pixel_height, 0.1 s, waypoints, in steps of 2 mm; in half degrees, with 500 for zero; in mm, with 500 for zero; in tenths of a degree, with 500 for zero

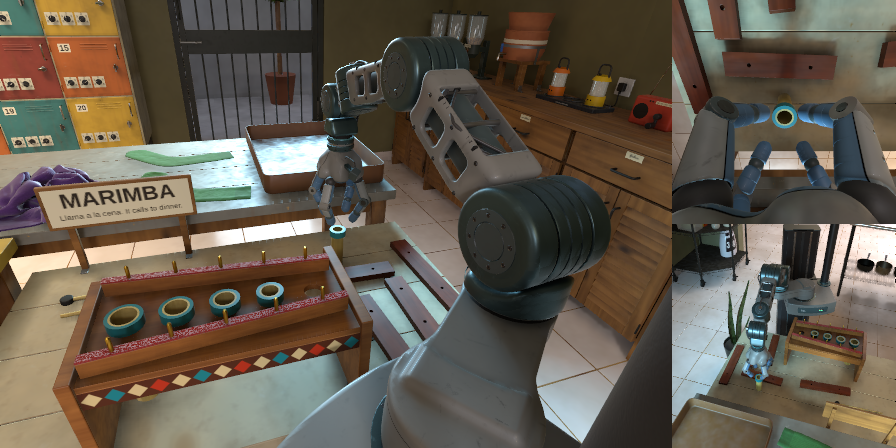R 15 438 828, 0 100 -1, -89 0 46, 54, tips 0 -37 157, 37 0 157, 0 37 157, -37 0 157. Base. Camera 1302, 1 49 87, 100 -2 0

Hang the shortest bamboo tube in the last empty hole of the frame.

R337212430501500500501i500500500m500500500r500500500 B500500501
